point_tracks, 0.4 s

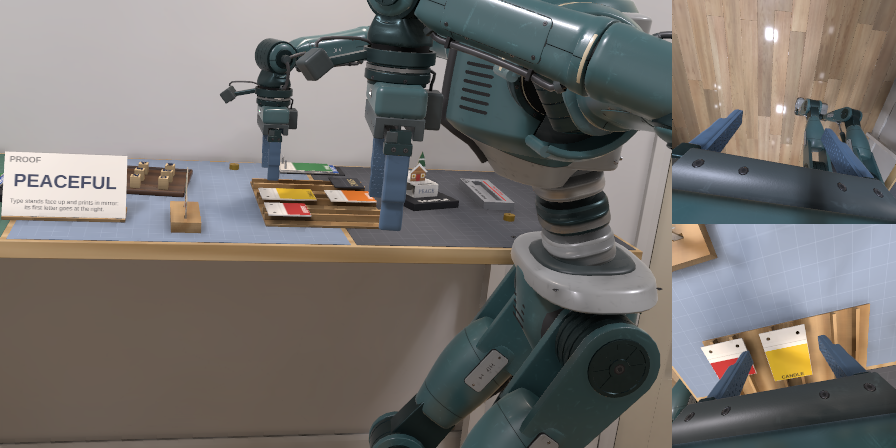R -125 -108 1624, -7 95 29, -18 -30 94, 91. L 49 -24 861, -8 95 29, -4 -29 96, 110. Base. Camera 1264, 8 -95 -29
0: (272.3, 103.6, 1.590)
1: (272.5, 173.5, 1.572)
2: (266.0, 159.7, 1.677)
10: (395.8, 80.3, 0.827)
11: (377.9, 183.8, 0.923)
12: (390.5, 218.0, 0.799)
base: (0.000, 0.000, 0.000)

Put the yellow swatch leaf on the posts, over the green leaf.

0: (272.1, 104.9, 1.589)
1: (272.2, 174.9, 1.571)
2: (265.7, 161.1, 1.676)
10: (395.9, 80.3, 0.827)
11: (378.0, 183.7, 0.924)
12: (390.6, 218.0, 0.799)
